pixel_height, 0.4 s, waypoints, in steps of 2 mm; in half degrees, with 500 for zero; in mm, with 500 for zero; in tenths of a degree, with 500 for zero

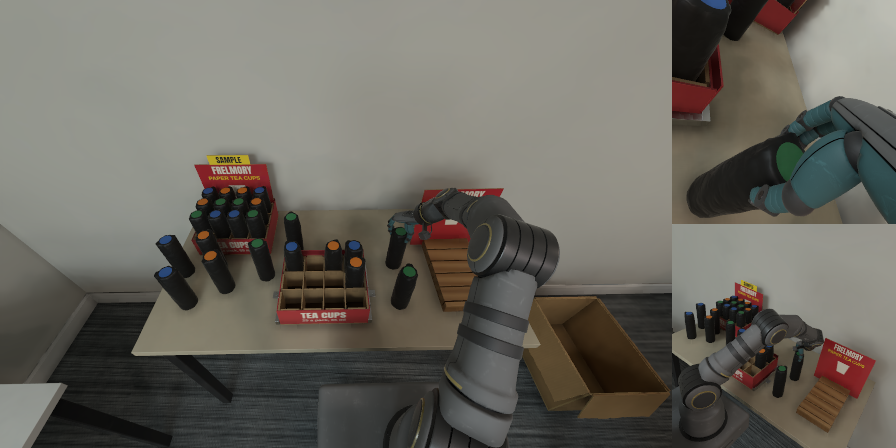R 198 632 570, 0 100 0, -72 0 69, 38, tips 13 13 104, 18 63 105, 4 64 105. Base. Camera 1541, 0 71 70, 100 0 0

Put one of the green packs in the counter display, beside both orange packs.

R399229467501500501483t501511499i500493499m500494499 B500499500
